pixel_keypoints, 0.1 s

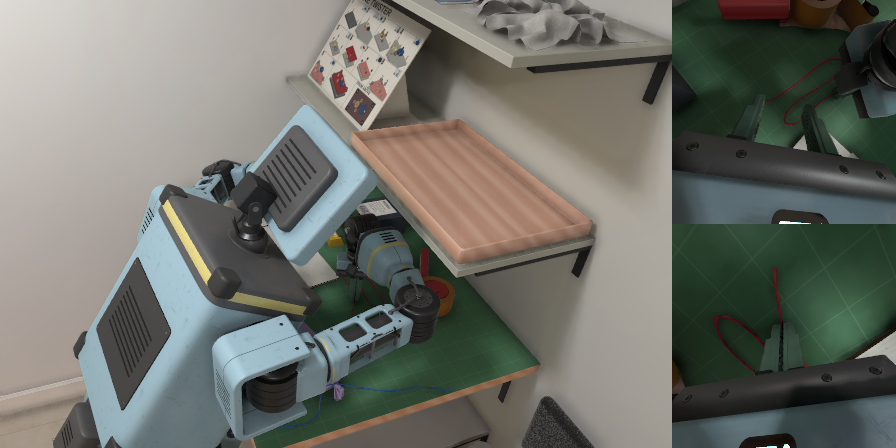R 51 192 1518, -8 87 48, -100 -9 0, 2. L 42 29 1576, 52 82 23, -46 49 -74, 46. Base. Camera 1861, 7 -81 -58

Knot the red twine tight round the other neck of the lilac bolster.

R520547498519604498514603498 L493461502 B500500500
